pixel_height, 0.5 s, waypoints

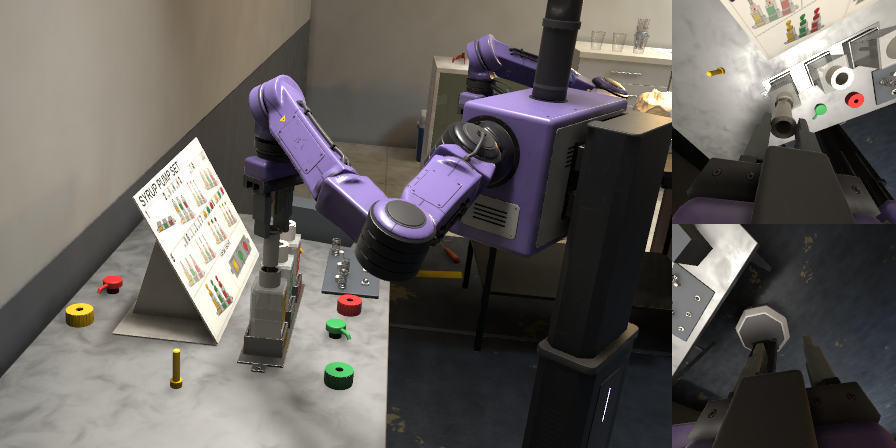R 358 442 1799, 0 100 0, 66 0 75, 52. L -71 471 1230, 0 100 0, 66 0 75, 36. Base. Camera 705, 3 35 94, 100 -8 0

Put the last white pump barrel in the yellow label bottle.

R471143263500501500500 L270258174500500501490 B500500500
